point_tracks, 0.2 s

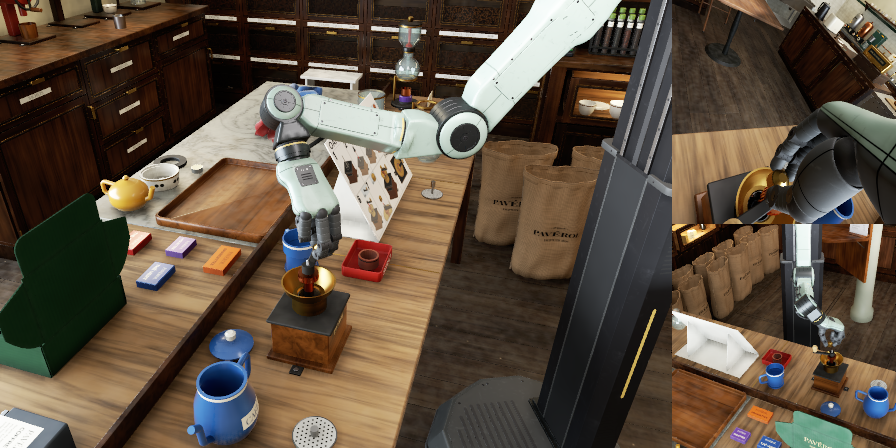R -31 39 1054, 0 86 51, 42 47 -78, 16, tips 20 36 149, 31 72 150, 8 71 150, -13 51 67. Base. Camera 817, 0 -86 -52
0: (317.6, 186.8, 0.993)
1: (314.8, 239.0, 1.068)
2: (322.6, 248.6, 1.040)
3: (0.020, 0.036, 0.149)
4: (0.031, 0.072, 0.150)
5: (0.008, 0.071, 0.150)
6: (-0.013, 0.051, 0.067)
base: (0.000, 0.000, 0.000)

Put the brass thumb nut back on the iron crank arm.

0: (307.5, 187.5, 0.985)
1: (305.9, 242.4, 1.054)
2: (311.4, 247.9, 1.038)
3: (0.021, 0.052, 0.144)
4: (0.030, 0.064, 0.147)
5: (0.007, 0.064, 0.147)
6: (-0.013, 0.051, 0.068)
